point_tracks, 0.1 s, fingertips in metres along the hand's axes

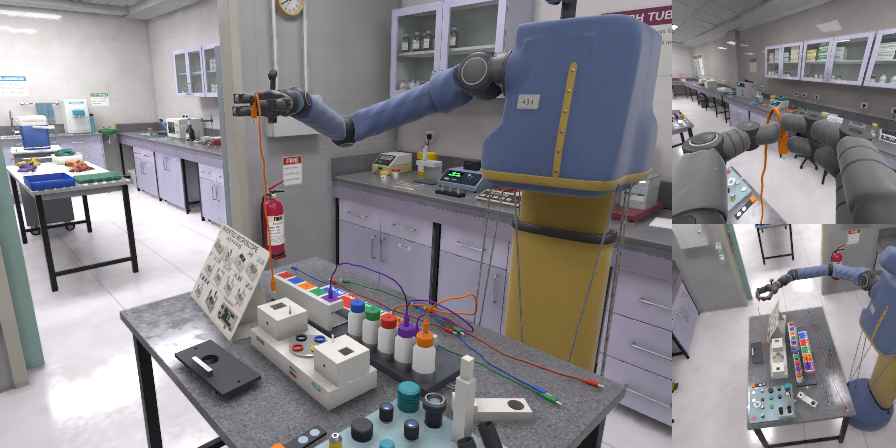R -195 -279 1095, -19 27 -94, -98 -4 19, 2, tips 0 -15 159, 15 5 160, -15 14 162. Base. Camera 690, -1 -96 -27
0: (268.8, 103.0, 1.208)
1: (256.7, 104.4, 1.093)
2: (247.7, 104.4, 1.097)
3 thumb: (0.000, -0.015, 0.159)
4 index: (0.015, 0.005, 0.160)
5 middle: (-0.015, 0.014, 0.162)
base: (0.000, 0.000, 0.000)

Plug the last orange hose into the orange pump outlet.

0: (269.0, 103.3, 1.208)
1: (256.5, 104.6, 1.092)
2: (248.4, 104.6, 1.096)
3 thumb: (0.000, -0.011, 0.157)
4 index: (0.015, 0.001, 0.158)
5 middle: (-0.015, 0.008, 0.159)
